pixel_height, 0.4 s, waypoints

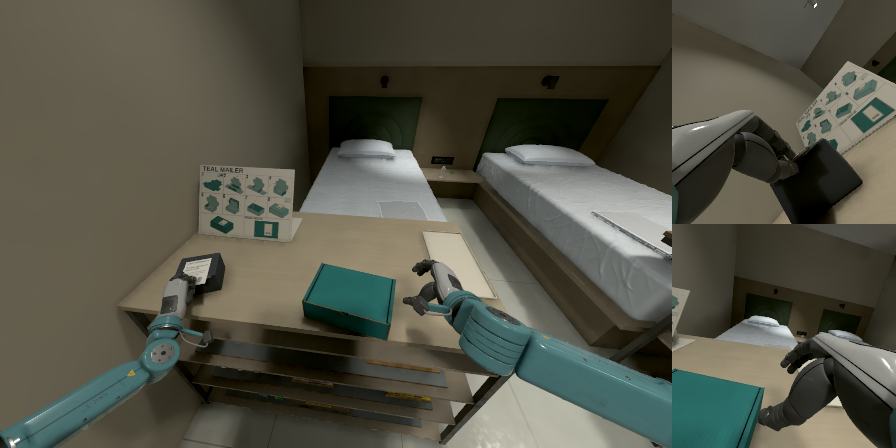R 183 414 359, -36 78 51, 47 -31 82, 68, tips 15 6 124, 21 88 125, 4 88 125. L -424 511 448, -24 50 83, 14 87 -48, 2, tips 15 -37 125, 21 -54 126, 4 -54 127. Base. Head 4 34. Camera 591, 0 56 83, 100 0 0

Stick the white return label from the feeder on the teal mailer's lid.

R412284177500500500501t500500500i500500500m500500500 L190282079500500500498t502483493i499512494m501508495 B500500500 E500500
